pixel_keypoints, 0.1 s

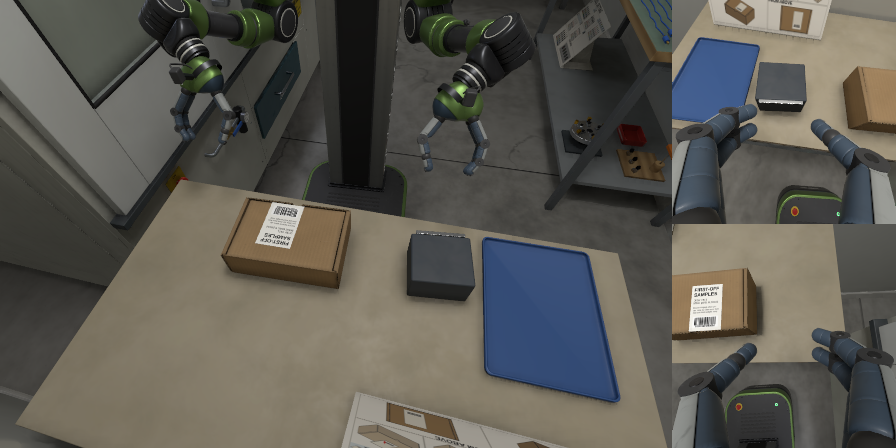R -283 -192 734, -7 94 35, -98 -12 14, 61, tips 0 -39 146, 12 38 147, -12 39 146. L 221 -114 663, -8 98 17, -98 -11 14, 59, tips 0 39 146, 12 -37 147, -12 -37 146. Base. Camera 1472, -4 -58 -82

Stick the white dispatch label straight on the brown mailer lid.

done
